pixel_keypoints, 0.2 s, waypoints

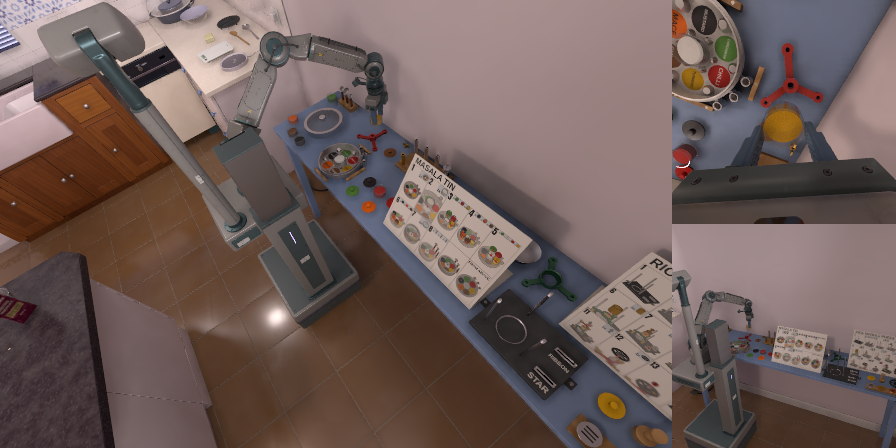R 176 -452 1293, 17 55 82, 44 -79 43, 53. Base. Camera 993, -18 -55 -82

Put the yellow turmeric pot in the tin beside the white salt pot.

R538301499538347501544332497 B530500500
